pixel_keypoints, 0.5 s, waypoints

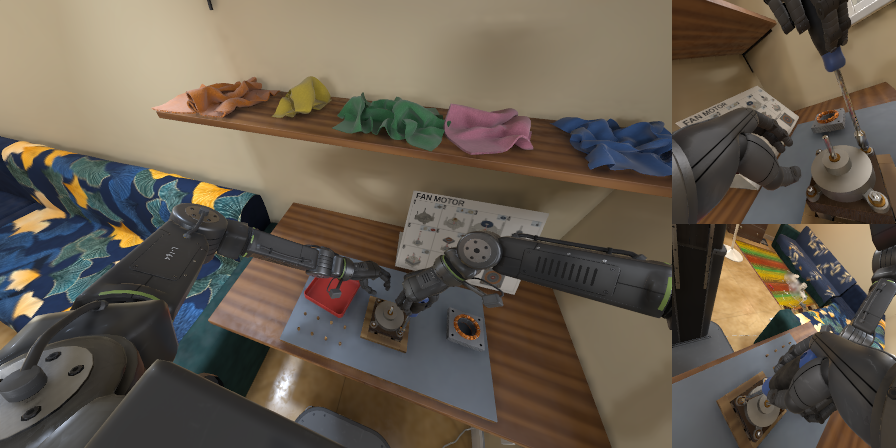R 181 194 515, 7 73 68, -99 11 -2, 21, tips 12 21 104, 19 53 105, 6 56 105, -8 36 47, -18 35 43. L 128 189 655, 48 73 49, -86 49 12, 26, tips 12 -20 104, 20 -59 106, 5 -58 105, -8 -34 55, -18 -33 50. Base. Camera 751, 0 -70 -71

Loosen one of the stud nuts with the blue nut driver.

R591575505581629484572616515t501511497i499494499m500495499r500499500l500500500 L525556500535601500550589499t500500500i500500499m500500500r500500500l500500499 B500500500
